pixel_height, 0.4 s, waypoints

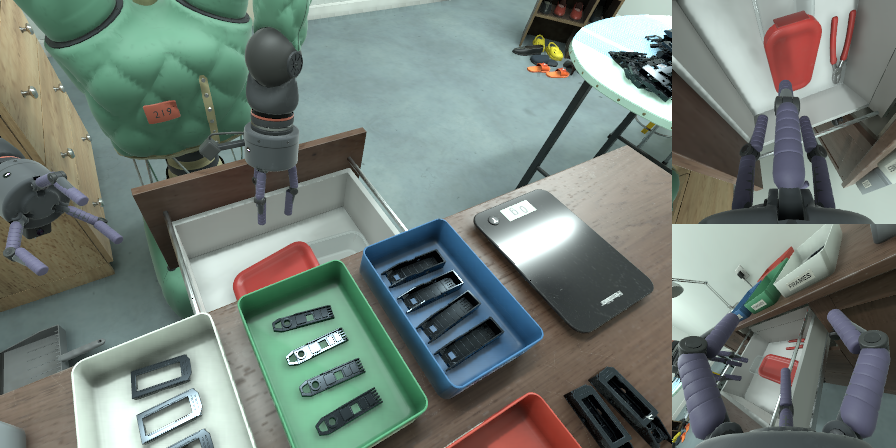R -297 410 290, 83 7 -55, -55 12 -82, 102. L -78 489 427, -5 96 -28, 66 -18 -73, 49. Camera 672, 6 77 63, 100 -7 0

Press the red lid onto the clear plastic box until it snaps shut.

R083238263500500500500 L260231140536521464500
